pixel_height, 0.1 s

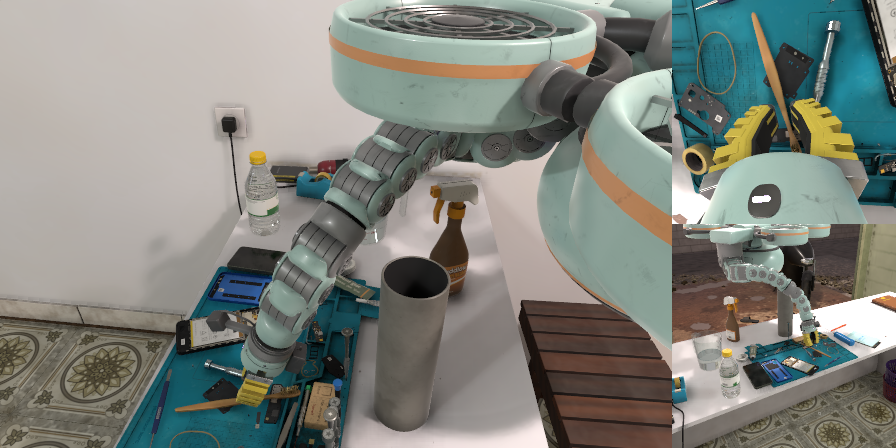R -138 627 486, -38 93 0, 2 0 100, 17. Camera 673, 0 55 83, 100 1 0

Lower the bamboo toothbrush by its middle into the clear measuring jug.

R248386042500495503498
